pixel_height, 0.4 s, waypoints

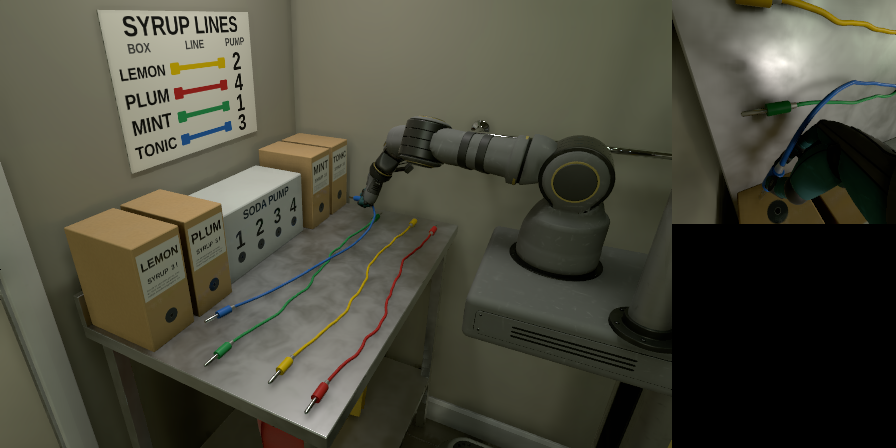R 76 489 1195, -37 52 77, -28 73 -62, 5, tips 12 26 104, 13 50 106, 5 38 53. Base. Camera 539, 0 43 90, 100 0 0

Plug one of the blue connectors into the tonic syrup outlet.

R360198050500500500495t500507498i502491497m500500500 B500500500
